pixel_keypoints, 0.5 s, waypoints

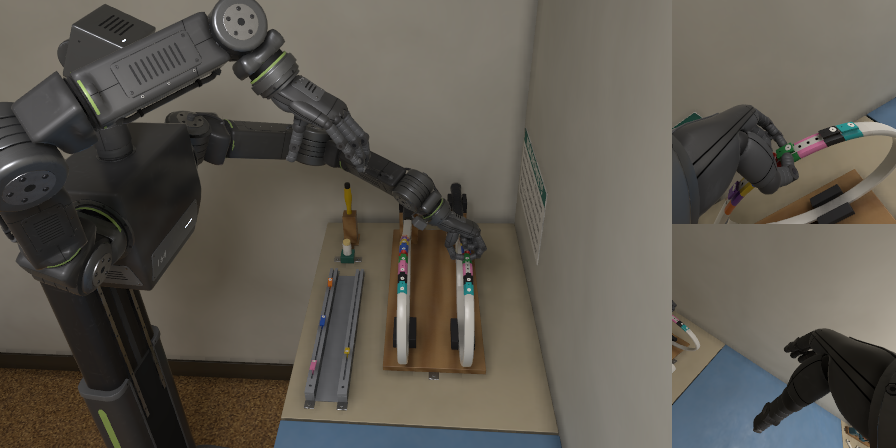R -12 -91 807, 8 83 56, 97 6 -22, 81, tips 13 -10 103, 18 89 104, 3 90 105, -11 90 102, -24 88 86. L 291 80 1318, 19 91 37, -97 13 19, 3, tips 15 -27 90, 15 -48 92, 5 -37 53, -9 -36 47, -18 -35 43. Base. Camera 1097, -8 -83 -56

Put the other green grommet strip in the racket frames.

R482270500 L624479500621554501639552499t499512502i498489500m500501504r500501502l501501502 B500500500
